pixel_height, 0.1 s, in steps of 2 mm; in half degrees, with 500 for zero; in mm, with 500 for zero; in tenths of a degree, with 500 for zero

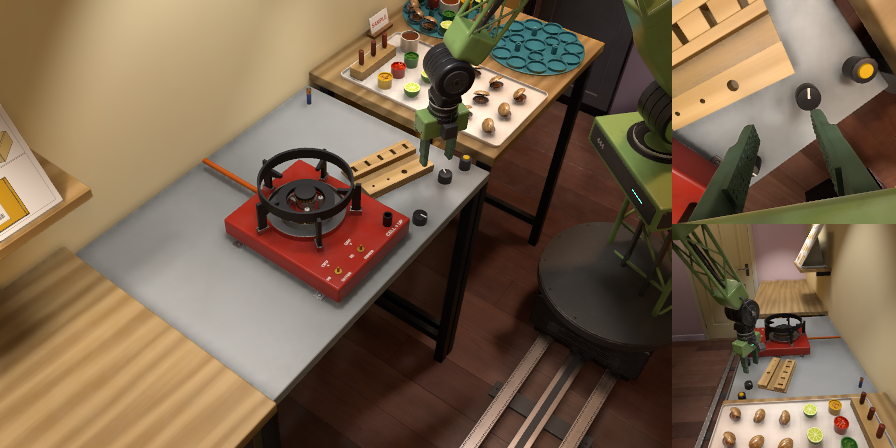R 235 1100 1255, 0 100 -1, 92 1 39, 54. Base. Camera 1998, 0 72 69, 100 0 0

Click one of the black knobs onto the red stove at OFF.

R442163438501514500500
